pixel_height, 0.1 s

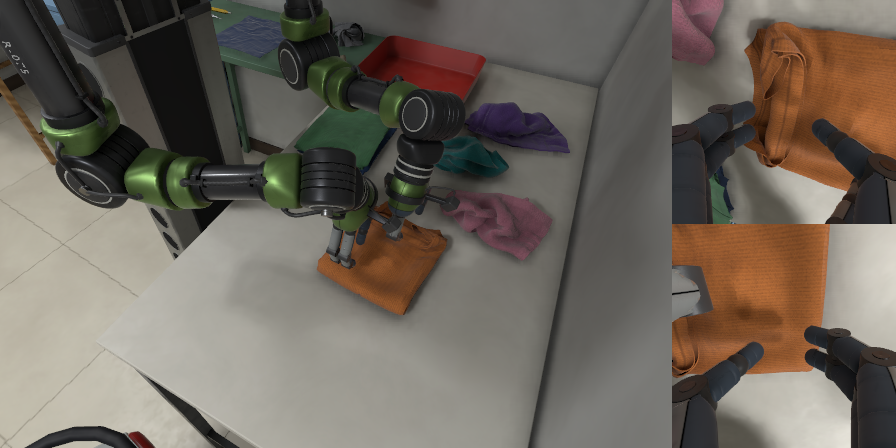R 34 585 447, 3 100 -1, -52 0 -85, 36, tips 0 -27 145, 12 26 146, -12 26 147. L 138 577 508, 13 96 25, -50 28 -82, 50, tips 0 34 145, 12 -33 146, -12 -33 147. Base. Camera 659, 0 76 65, 100 0 0

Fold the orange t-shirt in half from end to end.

R351257057501500501501t500500500i500500500m500500500 L402224069502500499499t500500500i500500500m500500500 B500500500
